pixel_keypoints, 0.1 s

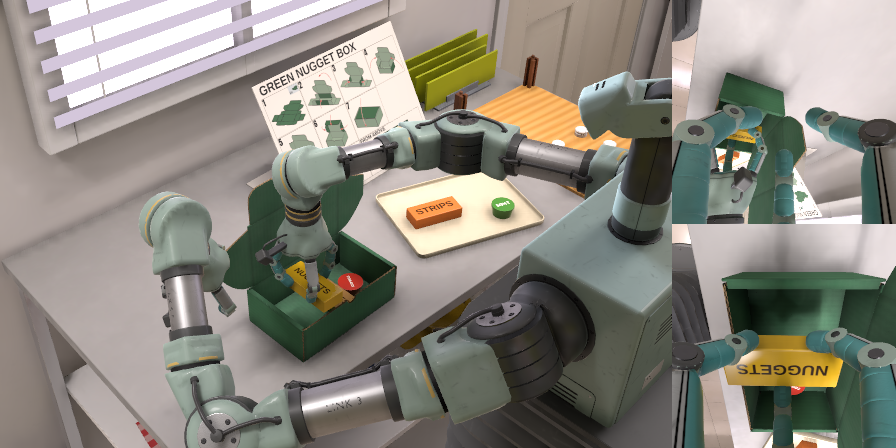R -52 103 1541, 1 78 63, -25 -61 75, 54, tips 0 -33 145, 27 15 145, -36 19 147. L -196 107 1371, 7 45 89, -97 23 -4, 45, tips 0 30 146, 27 -15 147, -26 -15 147. Base. Camera 1164, 0 -78 -63

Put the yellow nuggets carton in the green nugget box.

R462511499468606503461573495t500507498i492497498m516492496 L359553500357607500394593500t500500500i500500500m500499500 B500500500
